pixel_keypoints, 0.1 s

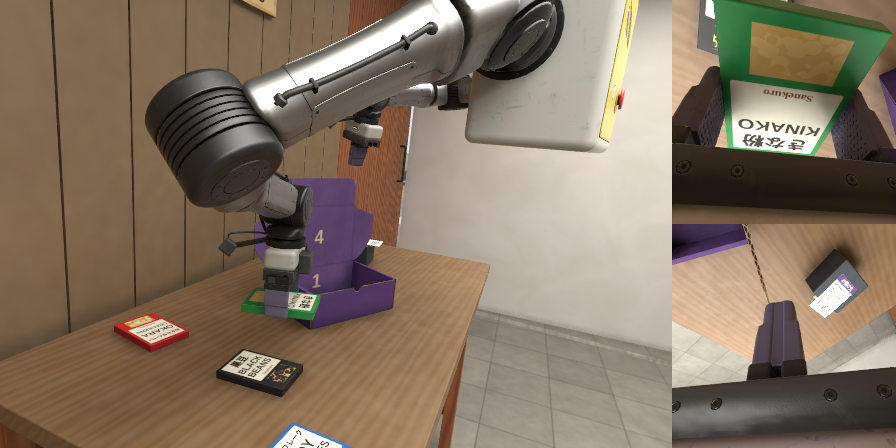R 54 -168 1132, -20 91 37, -57 -42 71, 0. L -96 136 764, -8 98 21, 11 -20 97, 84. Base. Camera 424, 8 -98 -21

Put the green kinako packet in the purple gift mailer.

R529337500 L463505571459582562458610577
